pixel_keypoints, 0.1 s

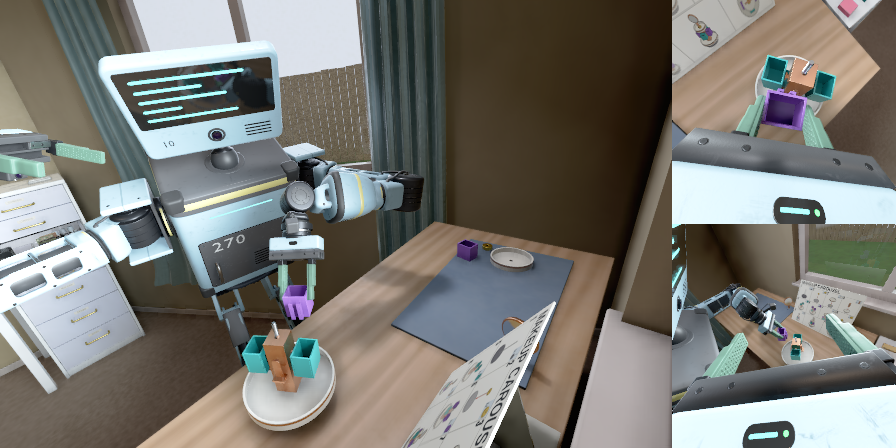R -419 -97 470, 98 18 9, 2 34 -94, 110. L -83 149 638, 3 98 -20, -98 7 20, 49. Base. Camera 589, -14 -90 -40

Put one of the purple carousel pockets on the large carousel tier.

R152382500 L451534495436618498464618495 B500500500
